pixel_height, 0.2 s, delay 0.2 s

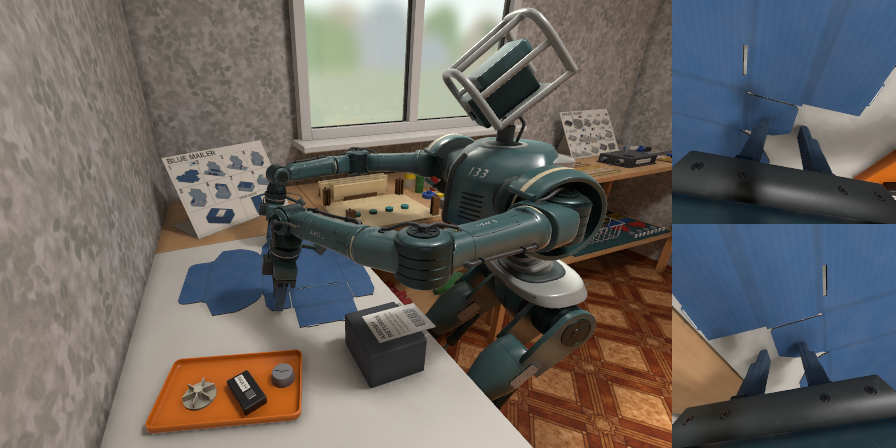R -230 471 992, -20 97 -15, 22 -10 -97, 40. L -149 470 656, -21 98 3, 22 8 -97, 40. Base. Camera 495, -1 40 92, 100 3 0

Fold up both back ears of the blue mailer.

R270242005500500500500 L278304006500501500500
